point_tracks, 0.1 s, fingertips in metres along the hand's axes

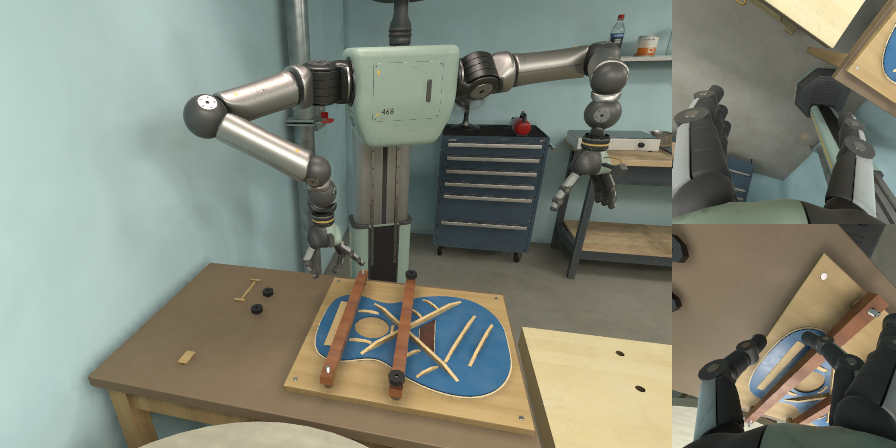R -29 131 1101, 3 91 41, 91 -19 36, 40, tips 0 -30 144, 23 102 129, 0 28 146, -23 102 130. L 654 -57 1050, 3 91 41, -98 10 -14, 126, tips 0 76 145, 23 -74 147, 0 -74 147, -23 -74 147. Base. Camera 670, -3 -91 -41
0: (322.7, 231.0, 1.051)
1: (314.5, 272.2, 1.090)
2: (334.3, 267.1, 1.112)
3 thumb: (0.000, -0.030, 0.144)
4 index: (0.023, 0.102, 0.129)
5 middle: (0.000, 0.028, 0.146)
6 ring: (-0.023, 0.102, 0.130)
10: (590.3, 157.9, 1.000)
11: (555.1, 204.4, 1.039)
12: (603.9, 199.2, 1.060)
13 thumb: (0.000, 0.076, 0.145)
14 index: (0.023, -0.074, 0.147)
15 middle: (0.000, -0.074, 0.147)
16 ring: (-0.023, -0.074, 0.147)
base: (0.000, 0.000, 0.000)

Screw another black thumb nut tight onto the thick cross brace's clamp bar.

0: (308.2, 230.3, 1.078)
1: (301.2, 271.2, 1.113)
2: (319.4, 265.1, 1.142)
6 ring: (-0.023, 0.102, 0.129)
10: (590.2, 157.8, 1.000)
11: (555.0, 204.3, 1.039)
12: (603.9, 199.1, 1.060)
